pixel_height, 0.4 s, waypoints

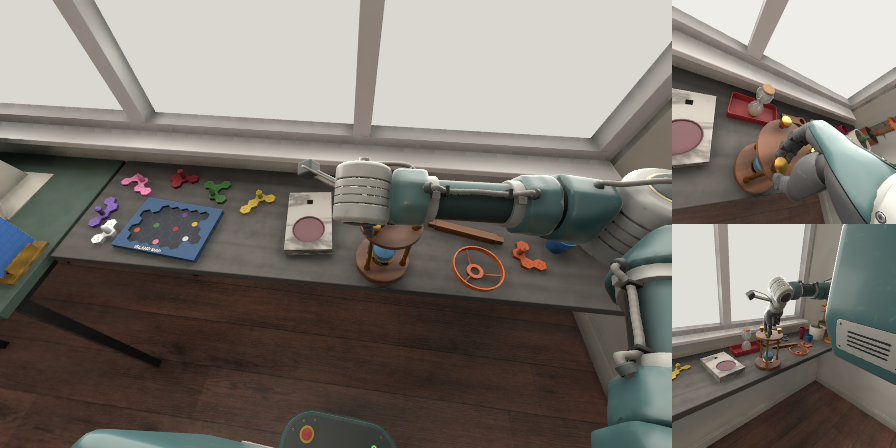R 76 457 341, -1 100 1, 56 0 83, 19, tips 13 29 124, 23 63 125, 6 62 125, -10 42 56, -22 42 51. Base. Camera 655, 0 80 60, 100 0 0

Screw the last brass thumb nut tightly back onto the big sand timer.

R373225196498583499485t503510498i499496499m500496499r499500500l500500500 B500500500
